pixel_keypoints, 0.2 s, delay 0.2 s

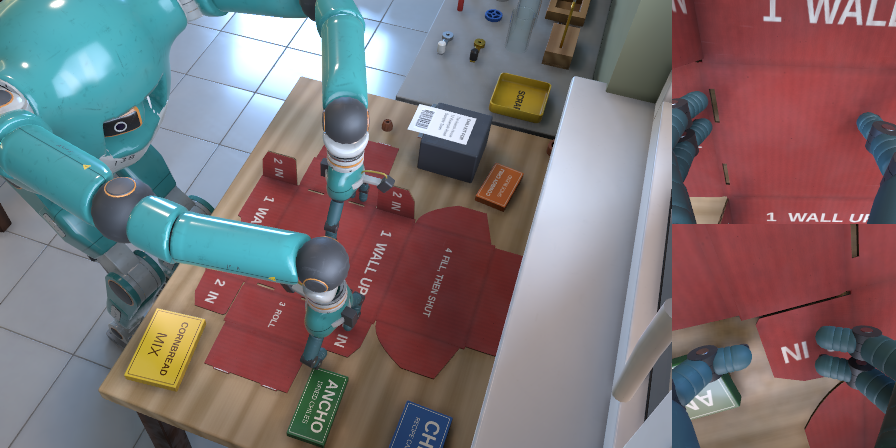R -6 185 1122, 5 56 83, 52 -72 46, 44, tips 0 -31 129, 12 29 131, -12 30 131. L 15 -10 1259, 0 63 77, -37 72 -59, 116, tips 0 67 146, 12 -66 146, -12 -66 147. Base. Camera 1000, 0 -63 -78

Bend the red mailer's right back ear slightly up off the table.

R492621500484691504513659495t500500501i500501500m500500500 L506424499491537498520452500t500500500i500500500m500500500 B500500500
